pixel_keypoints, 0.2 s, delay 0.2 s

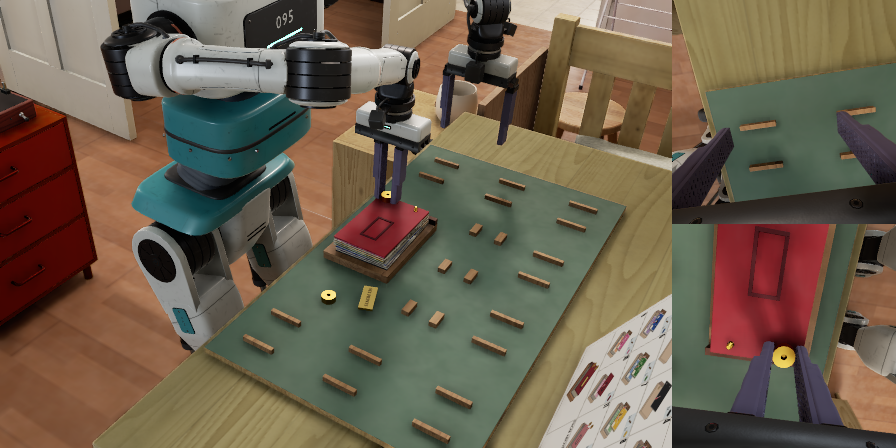R 98 -58 1400, -2 81 58, -84 -33 43, 23. L 285 -197 1545, -1 81 59, 84 33 -44, 117. Base. Camera 844, 1 -81 -58

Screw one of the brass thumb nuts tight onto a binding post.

R555372501552462498550447504 L643278500 B500500500
